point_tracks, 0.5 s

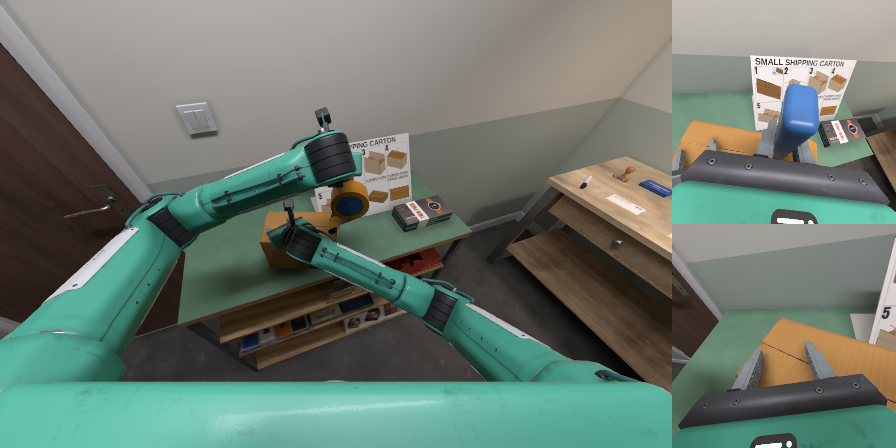R -182 5 720, -51 -22 83, 82 -43 38, 60. L 5 -140 579, 6 -16 99, 100 -4 -7, 22. Base. Head 0 48. Camera 691, 0 -67 -74
0: (291.2, 234.1, 0.620)
1: (266.7, 230.0, 0.705)
2: (289.5, 219.2, 0.736)
10: (333.8, 164.2, 0.460)
11: (344.9, 168.4, 0.577)
12: (328.8, 169.4, 0.580)
base: (0.000, 0.000, 0.000)
head: (0.000, 0.838)

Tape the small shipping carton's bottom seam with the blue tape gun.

0: (291.5, 234.9, 0.626)
1: (267.7, 231.7, 0.713)
2: (290.3, 221.0, 0.743)
10: (319.9, 164.9, 0.466)
11: (330.6, 169.8, 0.584)
12: (323.0, 170.5, 0.585)
